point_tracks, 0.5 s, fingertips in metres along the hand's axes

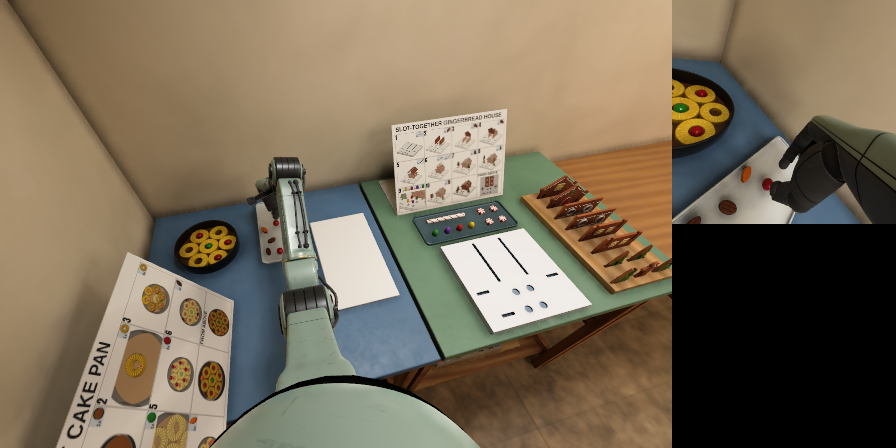R -203 -42 965, 0 67 74, -53 -63 57, 11, tips 20 35 148, 21 77 151, 8 52 89, -13 48 80. Base. Camera 766, 0 -67 -74
0: (265.1, 180.8, 0.876)
1: (273.6, 212.7, 0.956)
2: (269.7, 207.0, 0.973)
3 thumb: (0.020, 0.035, 0.148)
4 index: (0.021, 0.077, 0.151)
5 middle: (0.008, 0.052, 0.089)
6 ring: (-0.013, 0.048, 0.080)
base: (0.000, 0.000, 0.000)

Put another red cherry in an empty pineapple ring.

0: (271.0, 182.3, 0.888)
1: (279.1, 213.5, 0.969)
2: (274.6, 207.8, 0.986)
4 index: (0.021, 0.077, 0.150)
